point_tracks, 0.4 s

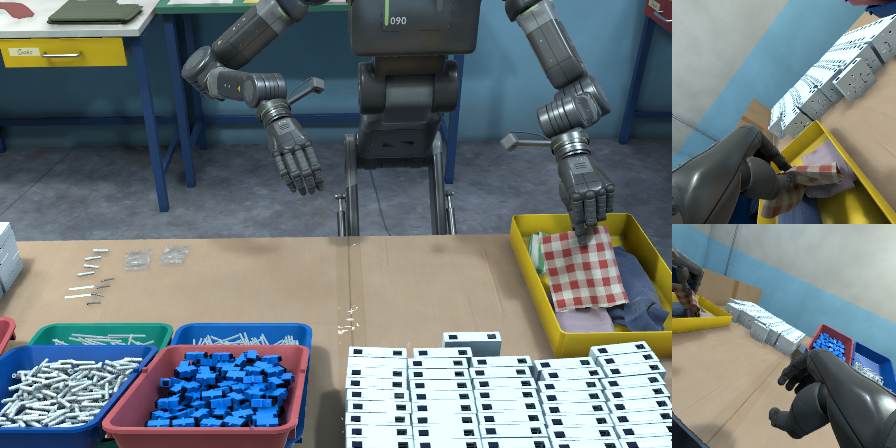R -42 -77 1364, 34 91 22, 20 16 -97, 32, tips 15 23 124, 21 70 125, 4 71 125, -13 71 122, -28 73 109. L 422 21 1222, 17 96 21, 3 -22 98, 0, tips 14 -37 125, 17 -52 126, 6 -45 63, -10 -43 56, -22 -42 51. Base. Camera 808, -1 -85 -53
0: (290.9, 123.7, 1.338)
1: (310.7, 181.4, 1.389)
2: (315.2, 184.3, 1.339)
3: (0.015, 0.023, 0.124)
4: (0.021, 0.070, 0.125)
5: (0.004, 0.071, 0.125)
6: (-0.013, 0.071, 0.122)
7: (-0.028, 0.073, 0.109)
10: (573.9, 167.1, 1.196)
11: (578.8, 234.1, 1.232)
12: (582.4, 236.8, 1.212)
13: (0.014, -0.037, 0.125)
14: (0.017, -0.052, 0.126)
15: (0.006, -0.045, 0.063)
16: (-0.010, -0.043, 0.056)
17: (-0.022, -0.042, 0.051)
base: (0.000, 0.000, 0.000)

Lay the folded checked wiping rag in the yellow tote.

0: (290.9, 123.6, 1.338)
1: (310.7, 181.3, 1.390)
2: (315.2, 184.2, 1.339)
6: (-0.013, 0.070, 0.122)
7: (-0.028, 0.072, 0.109)
10: (569.0, 168.0, 1.228)
11: (574.8, 234.3, 1.258)
12: (578.3, 236.5, 1.237)
13: (0.017, -0.056, 0.119)
14: (0.020, -0.035, 0.119)
